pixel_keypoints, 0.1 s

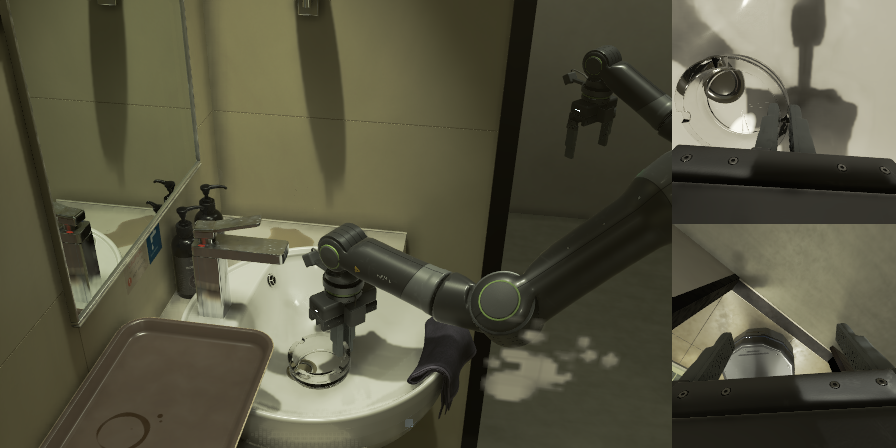R 598 -185 1815, 0 86 52, 82 -30 49, 110. L 12 217 1346, 0 86 52, 83 -29 48, 10. Camera 1704, 0 -86 -52

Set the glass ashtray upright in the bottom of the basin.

R756313500729393500765373500 L507602502512680501501688503
